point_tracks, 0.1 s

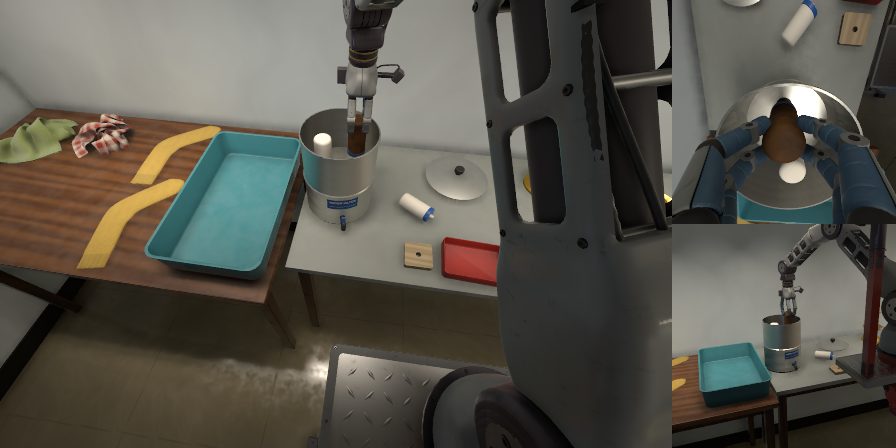R 56 -256 702, 0 56 83, -5 82 -56, 27, tips 19 -21 146, 18 21 146, -18 23 146, -18 -23 146. Base. Camera 729, 0 -57 -82
0: (360.7, 74.2, 0.603)
1: (357.1, 116.3, 0.715)
2: (357.1, 127.8, 0.689)
3: (0.019, -0.021, 0.146)
4: (0.018, 0.021, 0.146)
5: (-0.018, 0.023, 0.146)
6: (-0.018, -0.023, 0.146)
base: (0.000, 0.000, 0.000)

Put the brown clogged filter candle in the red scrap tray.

0: (362.7, 47.3, 0.558)
1: (358.6, 98.6, 0.666)
2: (358.6, 106.3, 0.648)
3: (0.019, -0.009, 0.142)
4: (0.018, 0.002, 0.139)
5: (-0.018, 0.003, 0.139)
6: (-0.018, -0.002, 0.138)
